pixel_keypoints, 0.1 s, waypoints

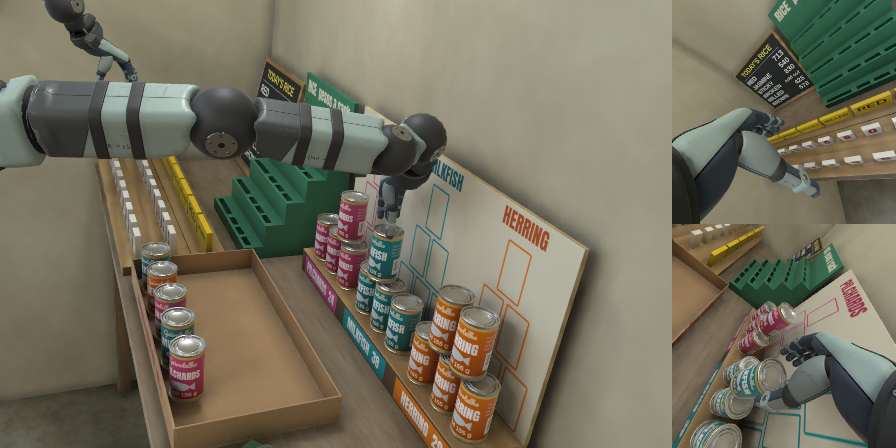R 85 -3 1048, -10 91 41, -6 -42 91, 63, tips 13 1 105, 18 77 105, 4 77 106, -10 77 102. L -473 -286 1350, -11 90 42, -61 27 -75, 81, tips 13 10 103, 18 -89 104, 3 -89 105, -11 -90 102. Base. Camera 669, 11 -90 -42

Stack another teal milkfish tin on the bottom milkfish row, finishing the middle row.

R522385468515507466510475472t500500500i500500500m499500500r500500500 L279215499260304499300297499 B500500500
